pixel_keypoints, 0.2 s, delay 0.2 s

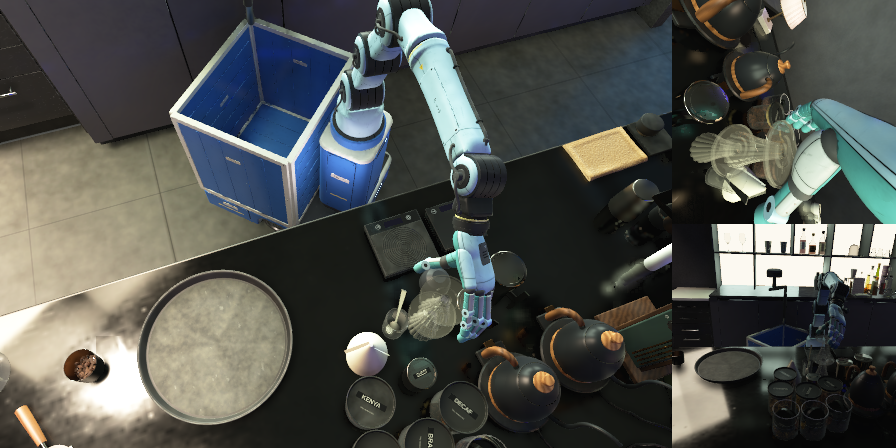R 215 152 947, -52 64 56, 56 75 -35, 114, tips 18 -23 141, 25 132 144, 5 133 145, -15 133 140, -34 130 117. Camera 1120, 4 -44 -90

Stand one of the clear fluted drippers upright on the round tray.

R646560502584573501626654502t500500500i500498501m500498501r500499501l500500500
